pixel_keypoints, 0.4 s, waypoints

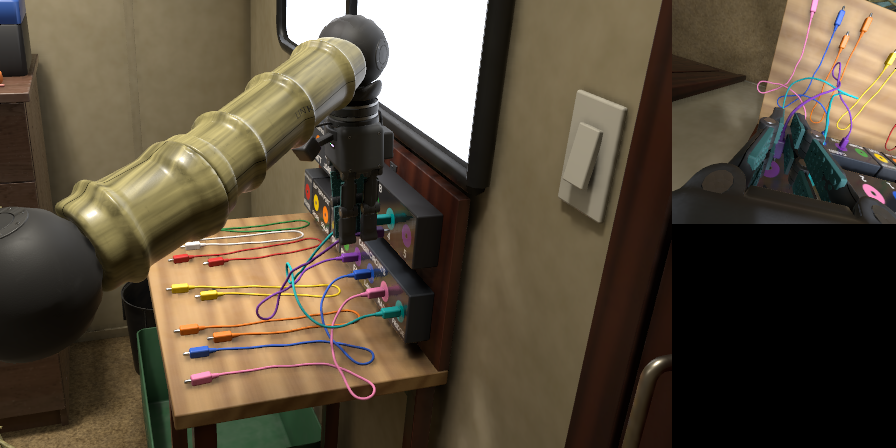R 25 3 962, 3 91 42, -31 -39 86, 12. Camera 1366, 4 -91 -41

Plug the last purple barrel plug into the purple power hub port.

R528384510532515515527506504
